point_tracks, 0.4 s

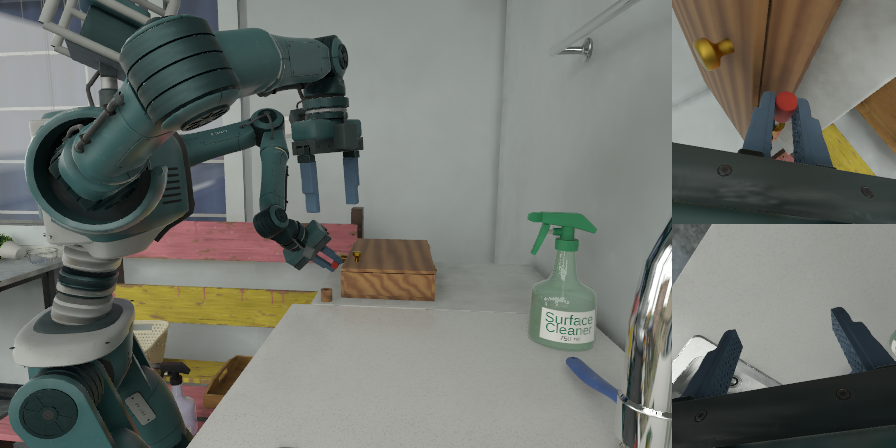R -4 -36 708, 8 98 16, 66 -17 73, 80. L -5 96 1131, 66 49 57, -69 69 21, 17. Base. Camera 1236, 0 -99 -15
0: (326.1, 120.1, 0.689)
1: (309.6, 204.1, 0.672)
2: (352.8, 195.4, 0.745)
10: (298.3, 239.2, 1.063)
11: (327.7, 266.9, 1.135)
12: (337.9, 256.9, 1.127)
base: (0.000, 0.000, 0.000)

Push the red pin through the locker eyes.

0: (326.0, 119.9, 0.689)
1: (309.6, 203.9, 0.672)
2: (352.8, 195.2, 0.745)
10: (300.3, 237.1, 1.087)
11: (331.2, 262.2, 1.157)
12: (336.8, 256.7, 1.153)
